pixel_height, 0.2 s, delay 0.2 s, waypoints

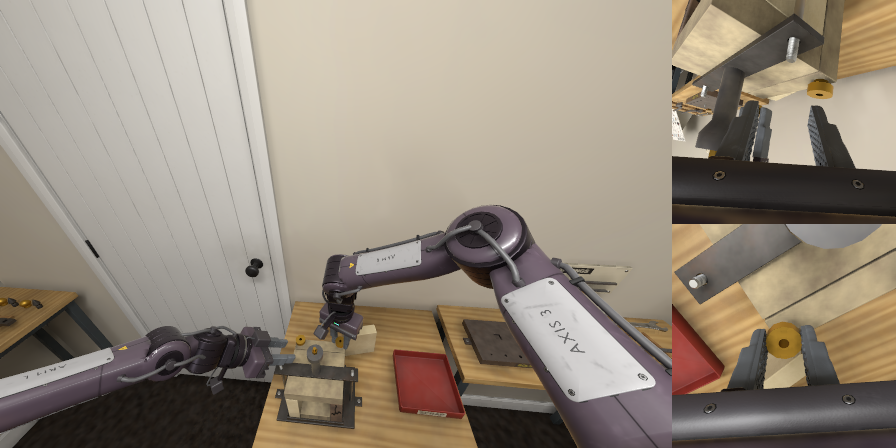R 15 628 388, 0 100 -1, -87 1 49, 28. L -133 600 343, 67 65 36, -54 9 84, 42. Base. Camera 817, 0 51 86, 100 0 0

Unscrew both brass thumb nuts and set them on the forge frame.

R340341171501501500514 L282375207570509482520 B500500500
